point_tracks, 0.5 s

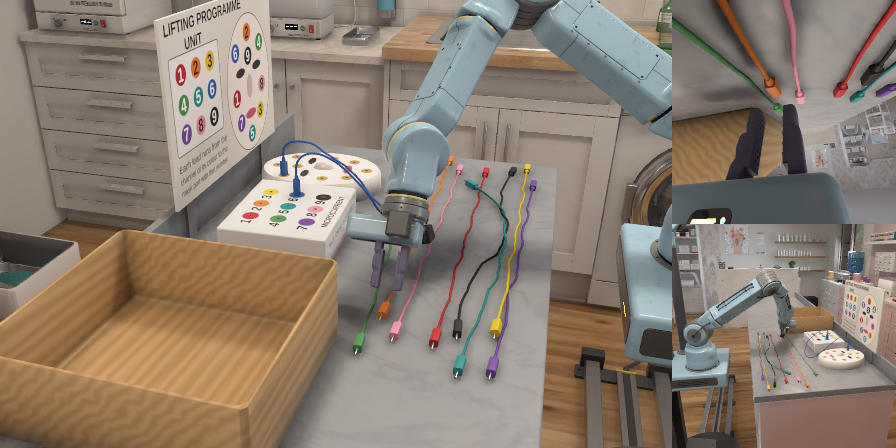R 82 81 989, -17 98 -13, 96 13 -27, 20. Base. Camera 554, 0 -90 -44
0: (406.3, 197.5, 1.004)
1: (379.2, 278.4, 0.994)
2: (407.0, 282.7, 0.983)
base: (0.000, 0.000, 0.000)

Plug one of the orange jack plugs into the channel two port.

0: (404.6, 206.0, 1.007)
1: (378.7, 286.9, 0.997)
2: (404.2, 290.9, 0.987)
